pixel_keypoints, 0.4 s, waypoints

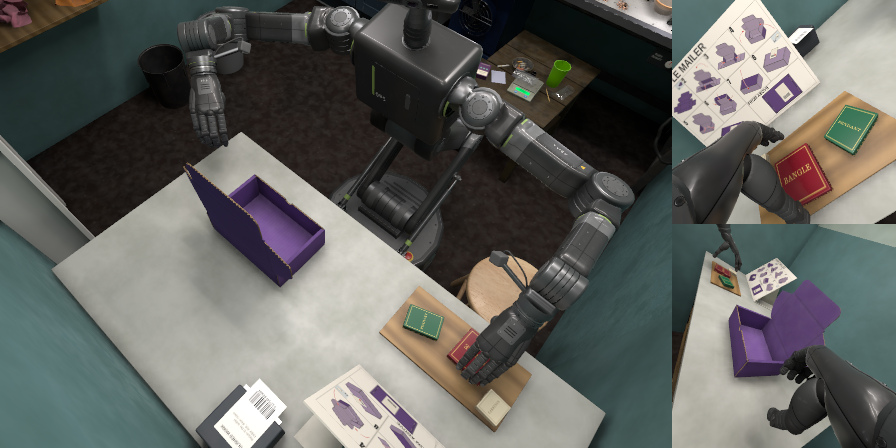R -278 -220 1039, 2 70 71, 19 70 -69, 51, tips 14 14 124, 21 80 125, 4 80 125, -12 81 122, -27 83 109. L 294 254 870, -3 51 86, 72 -59 37, 96, tips 15 15 122, 21 -104 125, 4 -109 124, -13 -109 120, -28 -105 102. Base. Camera 1804, 2 -50 -86

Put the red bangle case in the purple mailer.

R375297500386352502386379497t500500500i500500500m500500500r500499500l500500500 L655669551651664544619721547t500500499i500495498m500500500r500500500l499497498
